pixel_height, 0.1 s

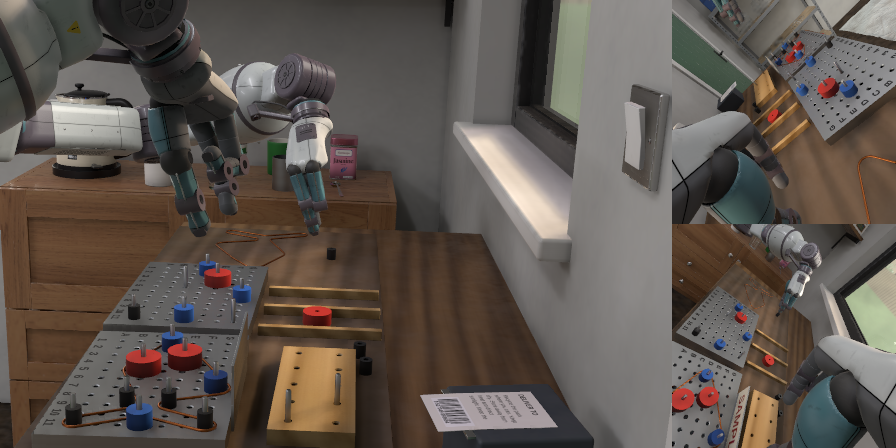R -118 220 893, 21 98 -2, 27 -4 96, 32, tips 21 22 153, 21 95 155, 8 54 92. L -23 374 1450, 20 98 -4, -1 4 100, 14, tips 21 -34 154, 23 -83 155, 8 -54 93. Camera 463, 1 25 97, 100 -4 0

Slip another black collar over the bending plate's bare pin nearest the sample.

R212206242500500500499i500500500m500500500 L326224073501500500499t501500500i500501500m500500500
